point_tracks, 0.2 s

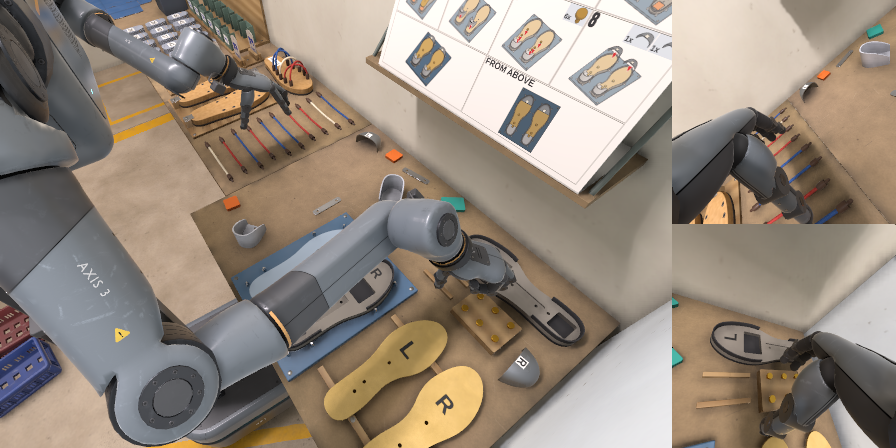R 234 103 638, 5 60 80, 100 -4 -4, 78, tips 17 -1 124, 28 94 125, 6 94 125, -13 40 67. L -180 -274 908, 6 61 79, -86 44 -27, 96, tips 17 13 122, 29 -106 123, 6 -107 125, -18 -107 121. Base. Camera 1529, -6 -60 -79
0: (484.7, 243.1, 0.542)
1: (438.2, 281.5, 0.639)
2: (493.6, 279.8, 0.636)
3: (0.017, -0.001, 0.124)
4: (0.028, 0.094, 0.125)
5: (0.006, 0.094, 0.125)
6: (-0.013, 0.040, 0.067)
10: (253.0, 70.7, 0.813)
11: (243.1, 123.5, 0.892)
12: (284.7, 107.4, 0.923)
13: (0.017, 0.013, 0.122)
14: (0.029, -0.106, 0.123)
15: (0.006, -0.107, 0.125)
16: (-0.018, -0.107, 0.121)
base: (0.000, 0.000, 0.000)

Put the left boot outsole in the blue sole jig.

0: (507.4, 244.0, 0.544)
1: (459.5, 285.8, 0.638)
2: (512.0, 276.6, 0.642)
3: (0.017, 0.000, 0.123)
6: (-0.013, 0.041, 0.067)
10: (253.2, 70.8, 0.813)
11: (243.2, 123.5, 0.892)
12: (284.8, 107.5, 0.924)
